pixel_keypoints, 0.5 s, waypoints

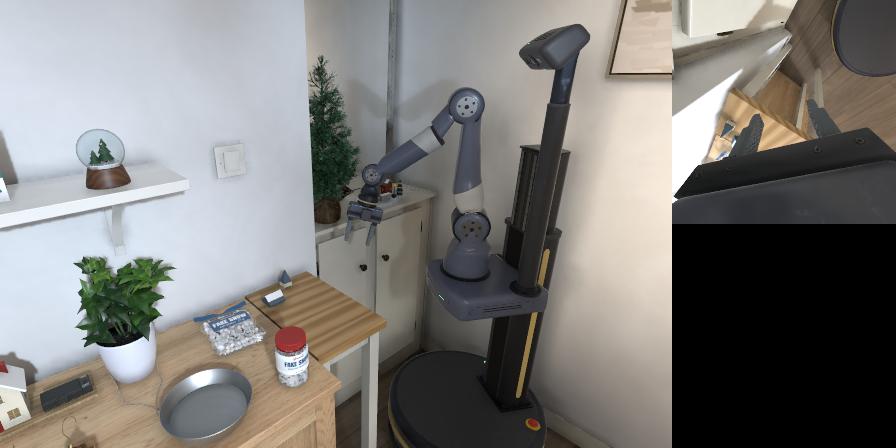R 72 52 1303, -24 95 22, 97 22 10, 63. Base. Camera 648, -2 -93 -37

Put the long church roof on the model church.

R489497422469547431493559401 B500500500
